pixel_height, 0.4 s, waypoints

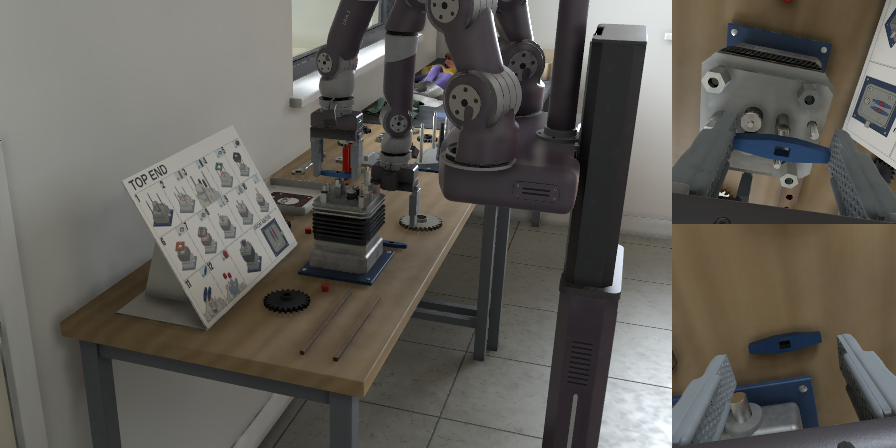R 130 629 1652, 0 100 0, 94 0 -34, 80. L 3 483 1530, 1 100 0, -94 1 34, 71. Base. Camera 694, 0 36 93, 100 0 0

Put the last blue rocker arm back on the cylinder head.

R392233025499501500500 L336176199500500499490 B500500500
